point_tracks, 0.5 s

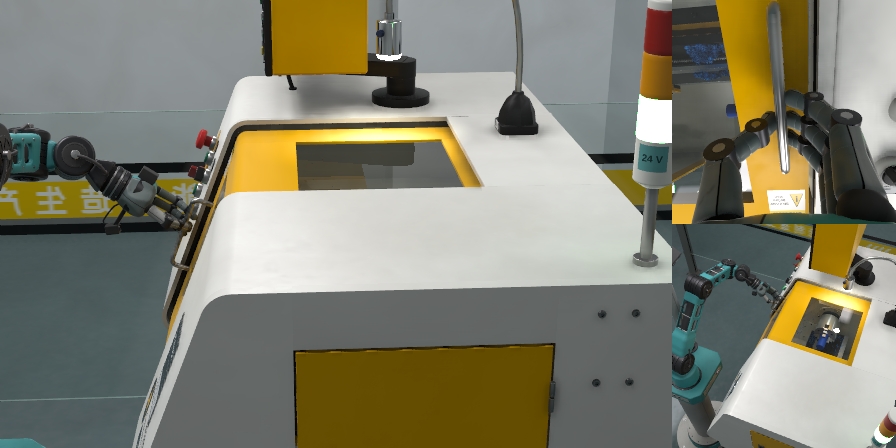R -271 0 2005, 83 51 22, -3 -35 94, 1, tips 0 -11 121, 19 7 122, 0 5 123, -19 2 122. Camera 1871, -1 -94 -35
0: (125.3, 188.4, 1.979)
1: (183.4, 224.9, 1.996)
2: (184.4, 220.9, 2.015)
3: (0.000, -0.011, 0.121)
4: (0.019, 0.007, 0.122)
5: (0.000, 0.005, 0.123)
6: (-0.019, 0.002, 0.122)

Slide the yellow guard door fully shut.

0: (125.2, 187.5, 1.985)
1: (183.2, 223.7, 2.002)
2: (184.1, 219.8, 2.021)
3: (0.000, 0.007, 0.111)
4: (0.019, -0.001, 0.119)
5: (0.000, -0.005, 0.118)
6: (-0.019, 0.001, 0.121)
